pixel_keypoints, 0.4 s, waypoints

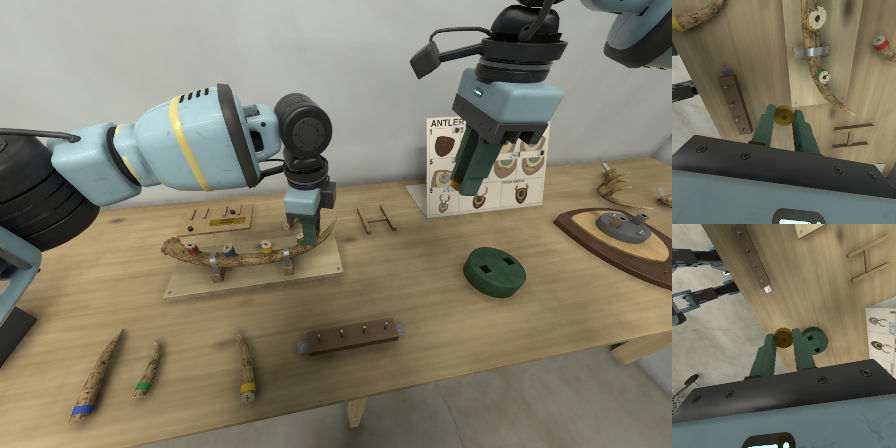R 175 -60 326, 0 75 67, 1 -67 75, 23. L -45 18 472, 1 74 67, 17 -66 73, 25. Base. Head 0 42. Camera 1367, 0 -74 -67

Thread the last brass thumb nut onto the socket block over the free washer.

R668281504632442515622423493 L471434502478504493474521511 B454460479
